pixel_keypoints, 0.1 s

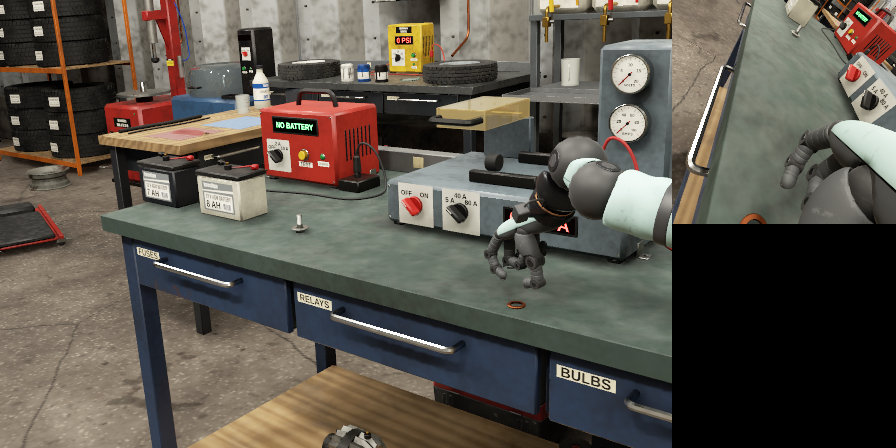R 281 93 1196, 6 96 28, -41 -23 88, 22, tips 15 21 108, 23 72 109, 5 44 74, -11 40 66, -27 37 60. Base. Camera 475, -6 -96 -28

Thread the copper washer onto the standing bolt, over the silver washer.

R678478501686595501669583501t500500500i500500500m500500501r500500500l500500501 B500500500
